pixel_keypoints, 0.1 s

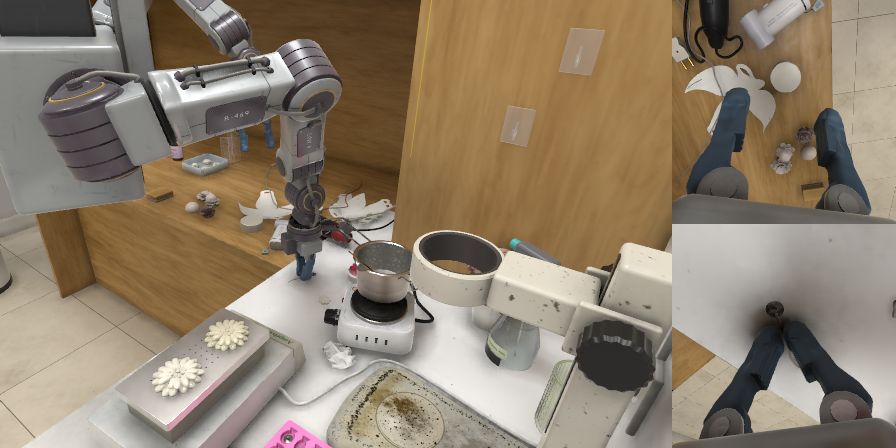R -67 100 898, -4 88 47, 50 43 -75, 2. L -183 -185 1004, 7 95 31, -84 23 -50, 50. Base. Camera 530, 5 -88 -47

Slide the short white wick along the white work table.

R468497501465569499469575504 L414300500
